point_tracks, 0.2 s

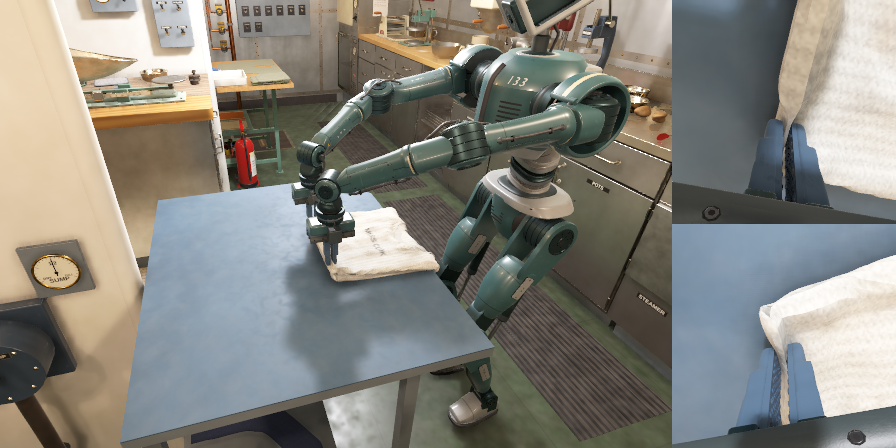R -66 -9 1207, 0 85 53, 96 -15 24, 8. L -13 90 1046, 0 85 53, 96 -15 24, 5. Base. Camera 1490, 0 -85 -52
0: (311.1, 183.0, 1.144)
1: (308.0, 220.5, 1.204)
2: (317.1, 219.1, 1.210)
10: (329.4, 218.0, 0.982)
11: (334.5, 257.4, 1.049)
12: (325.2, 259.1, 1.043)
base: (0.000, 0.000, 0.000)

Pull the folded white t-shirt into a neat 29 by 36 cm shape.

0: (311.1, 183.0, 1.144)
1: (307.9, 220.5, 1.204)
2: (317.2, 219.1, 1.210)
10: (329.5, 218.0, 0.982)
11: (333.9, 257.5, 1.048)
12: (325.6, 259.0, 1.043)
base: (0.002, 0.000, 0.000)
